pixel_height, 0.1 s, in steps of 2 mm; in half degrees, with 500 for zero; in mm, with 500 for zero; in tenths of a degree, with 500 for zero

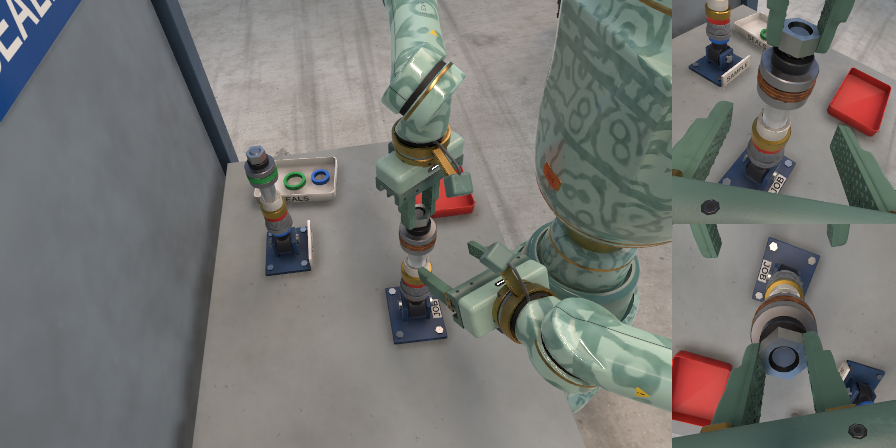R 61 501 428, 0 100 0, -81 0 -59, 29. L 99 532 359, -42 43 80, 88 0 47, 74. Base. Camera 1562, -9 76 64, 99 12 0

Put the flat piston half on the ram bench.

R417212531499443499471 L450262515500500500500 B500500500
